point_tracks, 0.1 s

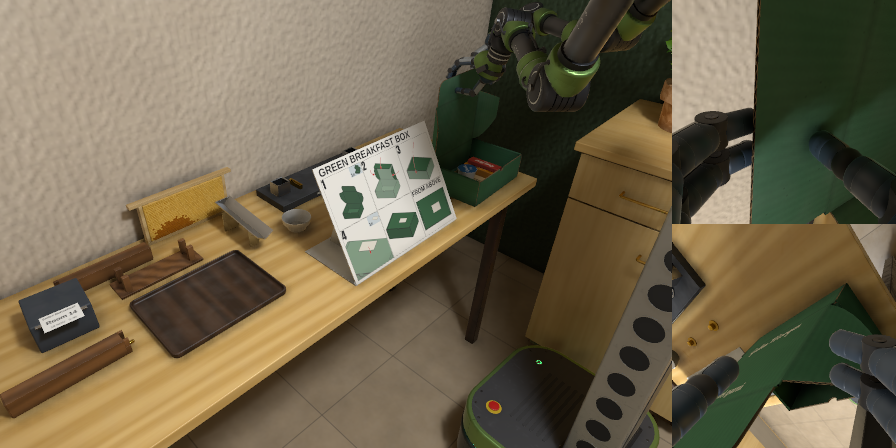R 485 -495 1616, -40 87 30, 89 28 36, 56, tips 0 -37 145, 12 36 147, -12 36 146. L 363 -429 1466, -59 15 79, 41 90 13, 30, tips 0 24 145, 12 -23 146, -12 -23 147. Base. Camera 794, 0 -83 -56
0: (498.7, 39.0, 1.579)
1: (471.6, 69.8, 1.602)
2: (489.5, 78.8, 1.629)
3: (0.000, -0.037, 0.145)
4: (0.012, 0.036, 0.147)
5: (-0.012, 0.036, 0.146)
10: (488.5, 64.7, 1.371)
11: (458.2, 88.8, 1.469)
12: (451.9, 73.2, 1.462)
13: (0.000, 0.024, 0.145)
14: (0.012, -0.023, 0.146)
15: (-0.012, -0.023, 0.147)
base: (0.000, 0.000, 0.000)

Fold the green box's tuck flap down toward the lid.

0: (498.8, 39.0, 1.579)
1: (471.6, 69.7, 1.601)
2: (489.6, 78.8, 1.629)
4: (0.012, 0.037, 0.147)
5: (-0.012, 0.037, 0.146)
10: (490.8, 76.5, 1.379)
11: (457.9, 94.7, 1.478)
12: (453.6, 78.5, 1.466)
13: (0.000, 0.025, 0.145)
